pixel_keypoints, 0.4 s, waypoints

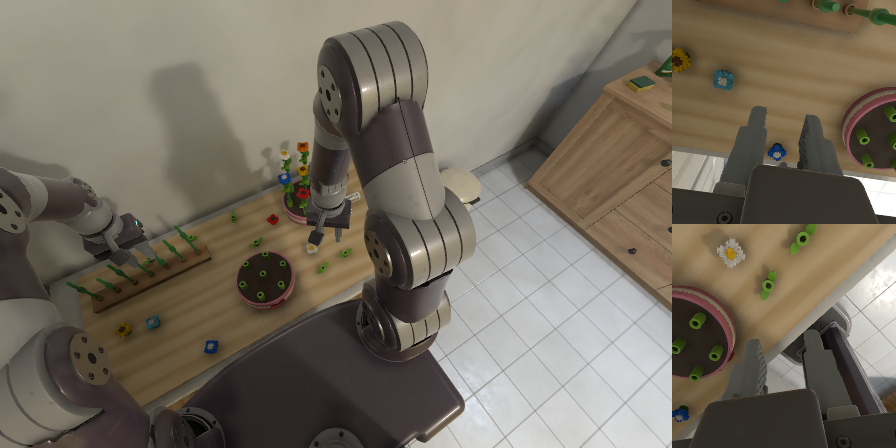R -16 26 746, 0 53 85, 100 8 -5, 32. L -455 76 702, 1 53 85, 86 -44 26, 28. Base. Camera 881, 0 -52 -85

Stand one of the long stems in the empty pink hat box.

R502491629493519620509532606 L254520584296548572276561573 B500500500
